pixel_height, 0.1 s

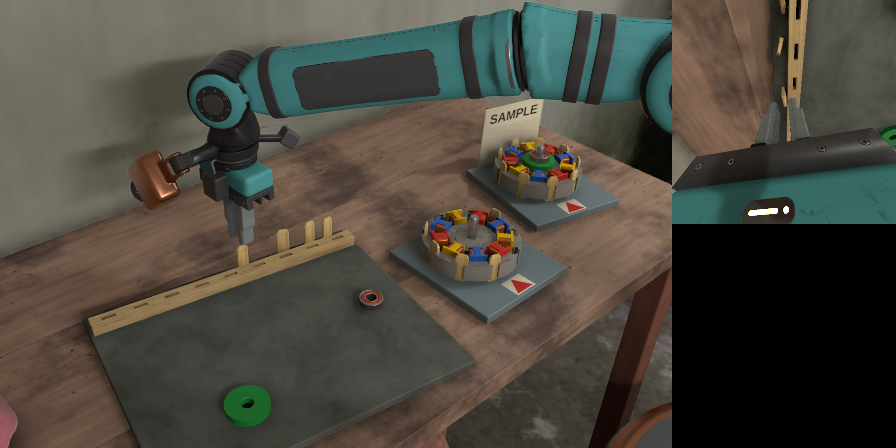R -137 625 876, 0 100 0, 69 0 -72, 15. Camera 710, 0 57 82, 100 0 0

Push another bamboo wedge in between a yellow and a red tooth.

R240239070500500500500
